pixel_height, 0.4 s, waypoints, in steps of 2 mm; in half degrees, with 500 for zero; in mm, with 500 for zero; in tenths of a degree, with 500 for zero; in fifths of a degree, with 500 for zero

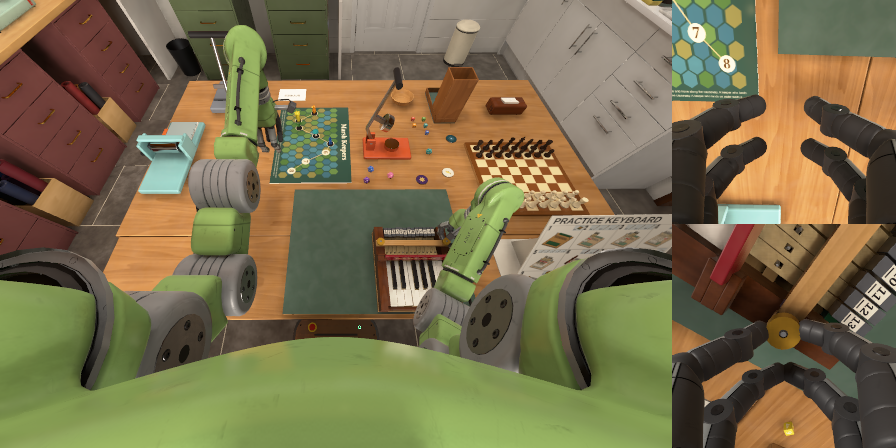R 385 694 297, 2 100 2, -60 0 80, 18, tips 18 -17 146, 18 17 146, -18 4 146, -18 -5 145. L -197 514 543, -1 100 0, 1 0 -100, 27, tips 18 22 147, 18 -21 147, -18 -21 147, -18 22 147. Base. Head 0 63. Camera 1577, 0 89 45, 100 0 0

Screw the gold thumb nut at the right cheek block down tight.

R450238442500521500485t501522489i500467483m500470480r500530481 L272142532500500500501t500500500i500500500m500501500r500501500 B500500500 E500499
